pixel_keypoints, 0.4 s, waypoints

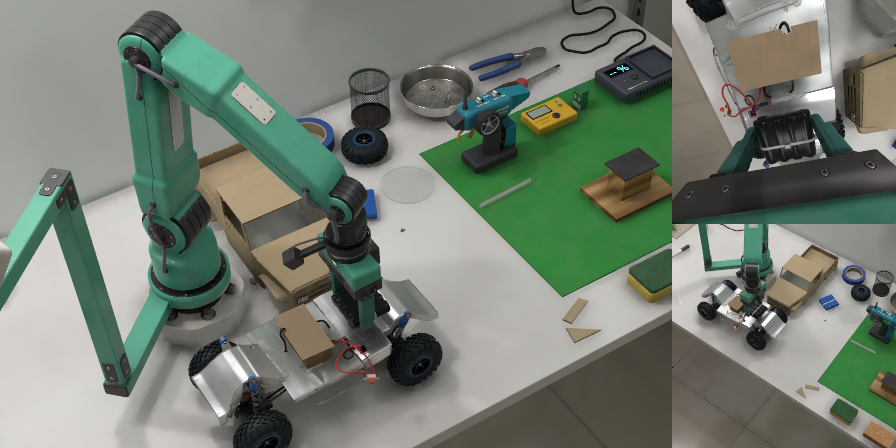R 26 124 1710, 7 72 69, -50 -58 65, 74. Camera 1429, -6 -72 -70

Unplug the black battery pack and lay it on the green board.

R587438540601544540574497535
